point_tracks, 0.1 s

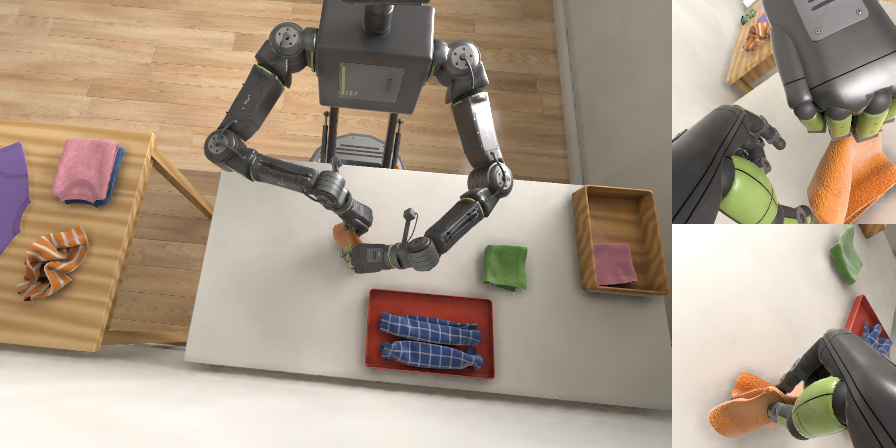R 45 8 1066, -21 48 85, 98 13 17, 0, tips 14 35 125, 16 55 126, 7 45 62, -10 43 56, -22 42 51. L 59 91 1029, -20 23 95, 98 8 19, 42, tips 15 -8 124, 15 -86 126, 6 -44 74, -10 -41 65, -21 -39 59. Base. Camera 1125, 0 -29 -96
0: (362.0, 203.8, 0.964)
1: (347.4, 225.2, 1.065)
2: (354.1, 226.1, 1.068)
3: (0.014, 0.035, 0.125)
4: (0.016, 0.055, 0.126)
5: (0.007, 0.045, 0.062)
6: (-0.010, 0.043, 0.056)
7: (-0.022, 0.042, 0.051)
10: (368.7, 248.6, 0.915)
11: (366.9, 256.3, 1.035)
12: (345.3, 254.8, 1.023)
13: (0.015, -0.008, 0.124)
14: (0.015, -0.086, 0.126)
15: (0.006, -0.044, 0.074)
16: (-0.010, -0.041, 0.065)
17: (-0.021, -0.039, 0.059)
base: (0.000, 0.000, 0.000)

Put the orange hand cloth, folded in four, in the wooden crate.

3: (0.017, 0.058, 0.117)
4: (0.021, 0.030, 0.115)
7: (-0.021, 0.041, 0.051)
10: (372.2, 249.6, 0.914)
11: (369.5, 256.4, 1.034)
12: (348.1, 255.2, 1.022)
14: (0.014, -0.086, 0.126)
16: (-0.010, -0.040, 0.066)
